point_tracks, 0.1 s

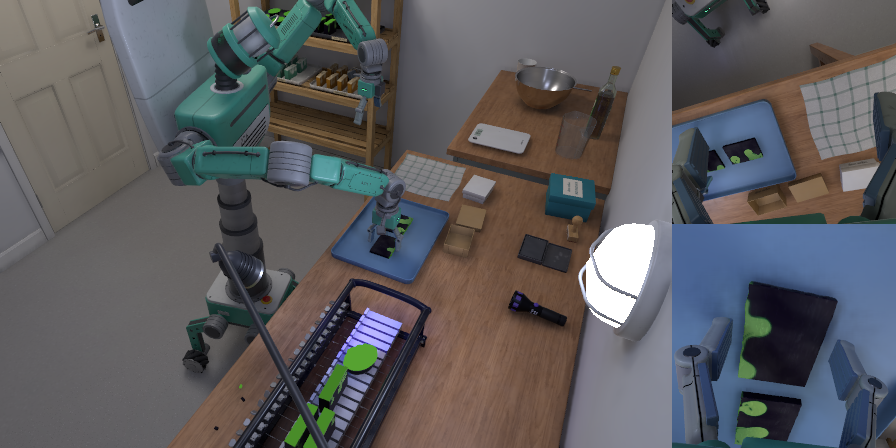R 150 58 1524, 1 77 64, -88 -30 37, 78. L 107 -364 1646, -2 73 69, 54 -57 62, 116. Base. Camera 1925, -1 -77 -64
0: (385.7, 211.5, 1.448)
1: (398.1, 246.8, 1.506)
2: (369.2, 237.0, 1.542)
10: (369.4, 80.9, 1.563)
11: (376.7, 105.5, 1.688)
12: (356.5, 123.1, 1.603)
base: (0.000, 0.000, 0.000)

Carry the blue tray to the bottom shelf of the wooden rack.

0: (384.7, 207.9, 1.437)
1: (397.9, 243.8, 1.493)
2: (368.3, 235.0, 1.529)
10: (374.6, 91.2, 1.557)
11: (387.2, 115.1, 1.675)
12: (355.9, 129.5, 1.619)
